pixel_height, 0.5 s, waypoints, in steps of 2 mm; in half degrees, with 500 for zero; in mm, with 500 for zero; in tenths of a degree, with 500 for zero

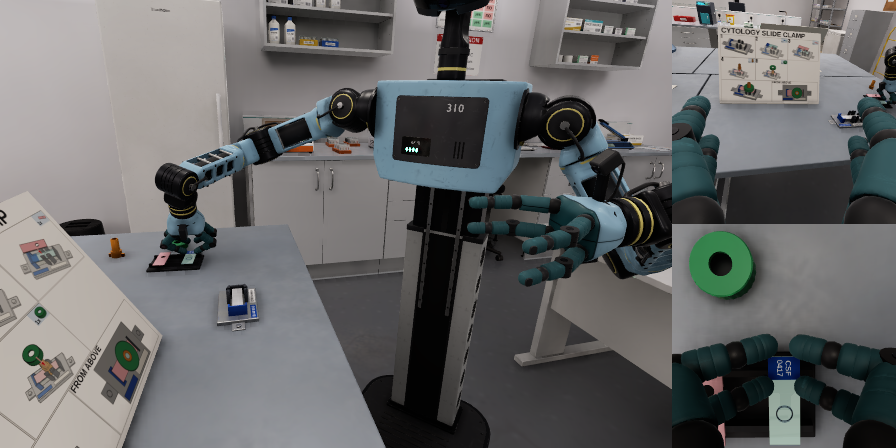R -359 387 898, -8 91 40, 98 1 18, 7, tips 19 -12 108, 19 11 106, -19 16 109, -19 -16 109. L 203 152 421, -99 12 -8, -9 -7 99, 112, tips 19 66 131, 19 -66 131, -19 -66 131, -19 66 131. Base. Camera 1256, 1 32 95, 100 -3 0

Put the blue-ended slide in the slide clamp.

R190233457500496500499t500500500i500500500m500495498r500505498 L501234552500500500500 B500500500
